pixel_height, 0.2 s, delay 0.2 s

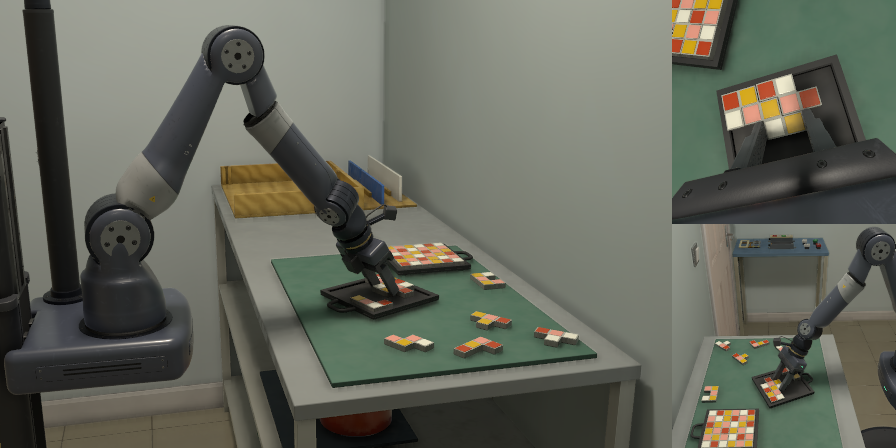R 93 548 1521, 42 85 32, 61 -1 -79, 48. Base. Camera 588, 0 27 96, 100 1 0

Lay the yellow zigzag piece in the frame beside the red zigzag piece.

R382284039500500500513 B500500500
